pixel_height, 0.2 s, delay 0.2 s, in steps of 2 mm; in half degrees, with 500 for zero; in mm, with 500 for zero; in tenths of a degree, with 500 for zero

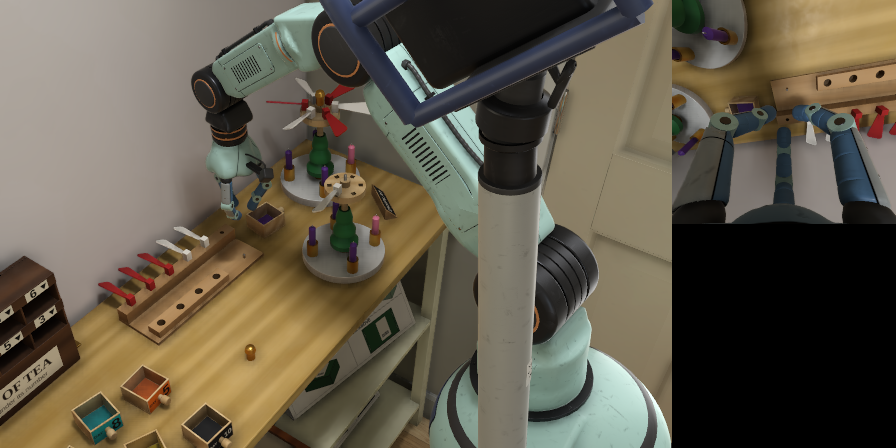R -162 900 1089, 5 100 0, -97 5 -24, 23, tips 0 -19 146, 17 10 147, -17 10 146. Base. Camera 1815, 1 65 76, 100 -1 0

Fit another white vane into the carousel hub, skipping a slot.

R206223433498555496499t500501500i500500500m500500500 B500500500
